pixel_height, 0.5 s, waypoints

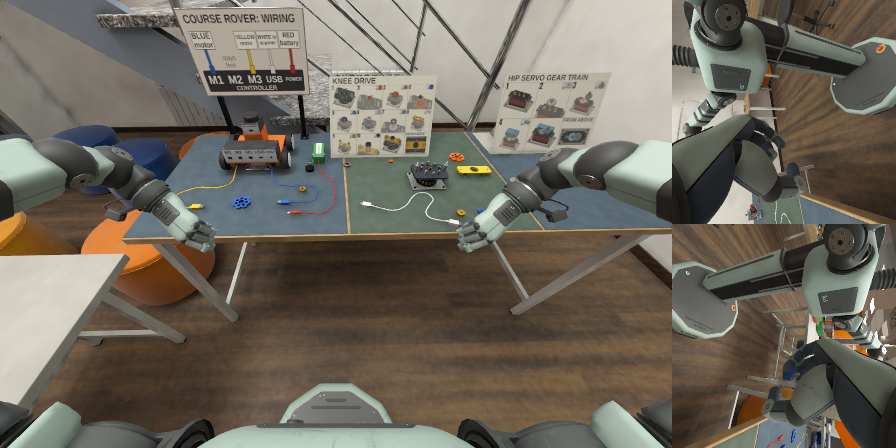R 272 394 304, -38 87 30, -63 0 -78, 14, tips 14 21 91, 14 58 91, 5 36 63, -9 34 56. L -270 388 301, 37 88 30, -62 -1 78, 14, tips 14 -20 91, 14 -58 91, 5 -36 63, -9 -34 56. Base. Head 0 49. Camera 547, 0 75 66, 100 0 0

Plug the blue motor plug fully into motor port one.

R458237152500500500499t500500500i499500500m500500500r500500499 L211237156499500500499t500500500i500499500m501500500r500500500 B576570502
